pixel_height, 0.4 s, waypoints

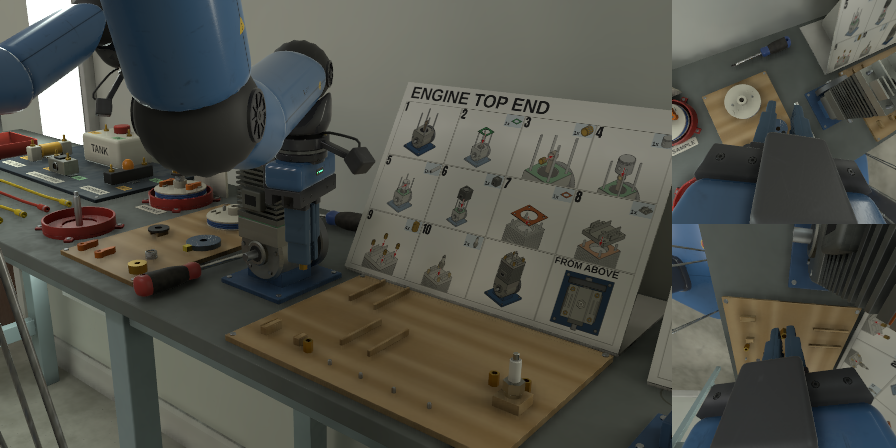R -43 332 892, 0 100 2, 44 -1 90, 9. L -199 225 1154, 65 74 15, 23 0 -97, 24. Base. Camera 415, 0 31 95, 100 0 0

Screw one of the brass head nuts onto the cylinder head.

R293147206507447496491 L207127189 B500500500
